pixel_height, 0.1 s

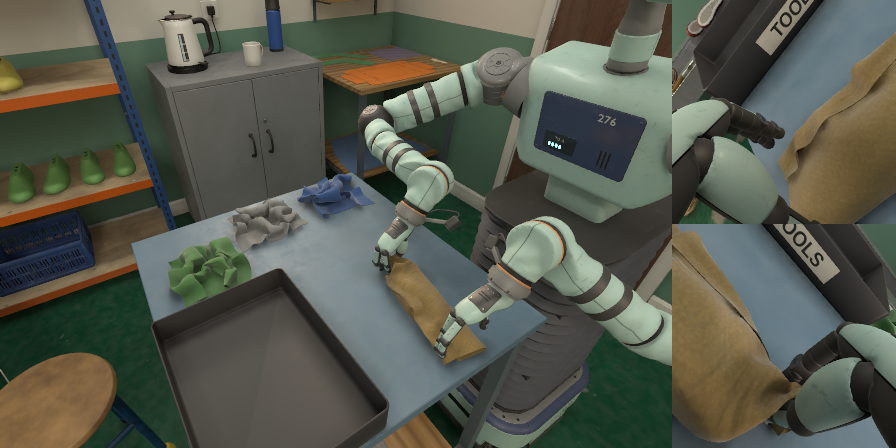R 109 564 583, 0 100 0, -85 0 -53, 0, tips 12 31 105, 18 43 105, 2 41 105. L 211 544 396, 0 100 0, 88 0 47, 81, tips 13 10 103, 17 -88 105, 3 -90 105. Base. Camera 576, -1 60 80, 100 1 0

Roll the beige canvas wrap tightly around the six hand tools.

R388269011t505535480i498478487m502489494 L459341017500500500500t500501500i500498499m500500500 B500500500
